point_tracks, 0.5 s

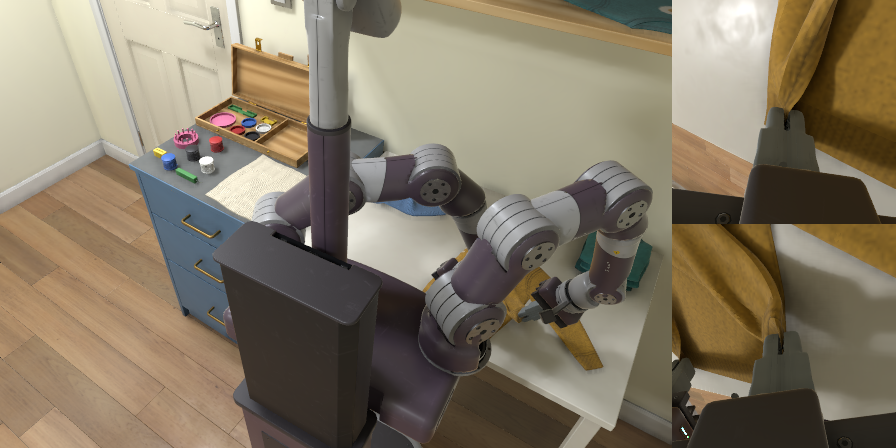R 438 206 1159, -38 40 83, 64 76 -8, 2. L 234 169 1227, -39 39 83, 64 76 -6, 3. Base. Camera 1751, 0 -73 -68
0: (565.4, 298.1, 1.059)
1: (522.5, 309.0, 1.160)
2: (529.0, 316.6, 1.159)
10: (461.0, 277.7, 1.128)
11: (434.5, 296.2, 1.227)
12: (428.5, 289.1, 1.228)
base: (0.000, 0.000, 0.000)

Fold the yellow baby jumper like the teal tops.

0: (566.2, 298.9, 1.059)
1: (523.5, 310.1, 1.159)
2: (529.7, 317.2, 1.158)
10: (462.0, 279.2, 1.127)
11: (434.7, 296.7, 1.227)
12: (428.9, 289.7, 1.228)
